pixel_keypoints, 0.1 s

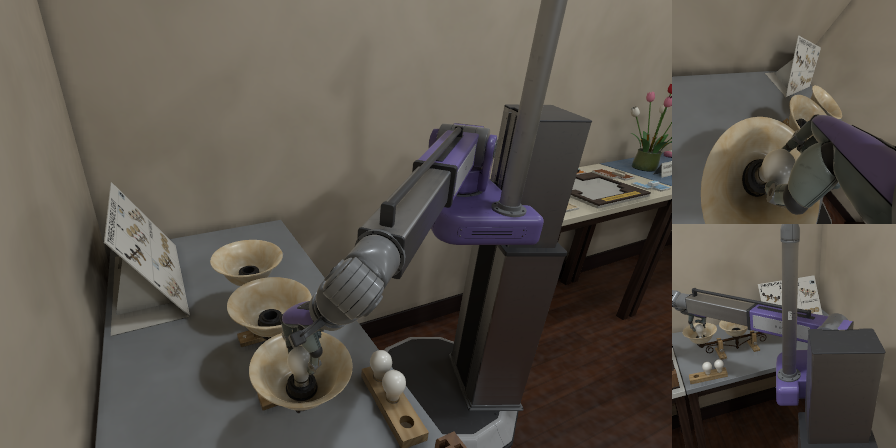R -62 233 719, -1 90 44, -65 -34 68, 21, tips 15 18 122, 15 76 123, 7 33 70, -8 29 64, -17 31 57. Base. Camera 726, 1 -90 -44

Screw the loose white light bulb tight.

R462614499473707499455686500t499500500i500501500m500500501r500500500l500500499 B500500500
